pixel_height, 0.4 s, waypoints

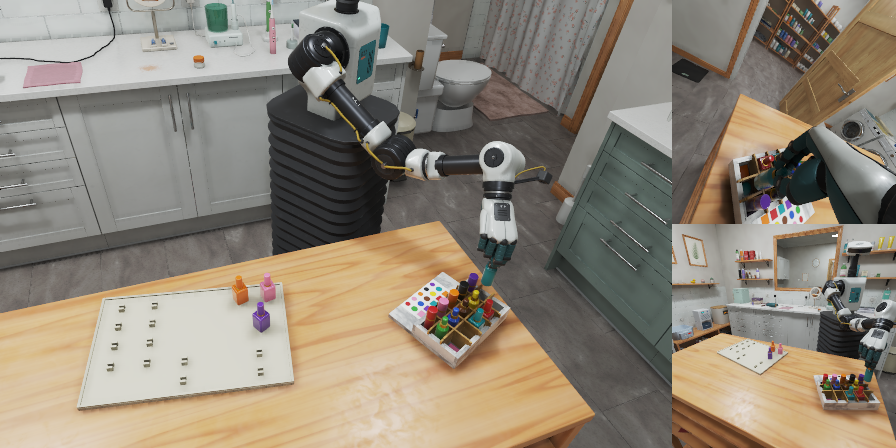R 399 754 795, -1 100 -4, -1 -4 -100, 6, tips 14 36 124, 21 57 125, 4 58 125, -10 40 66, -22 39 59. Base. Camera 923, 4 64 76, 100 -6 0

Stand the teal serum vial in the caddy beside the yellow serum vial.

R490271127499501502494t502507498i499494498m500500500r500500499l500500500 B500500500
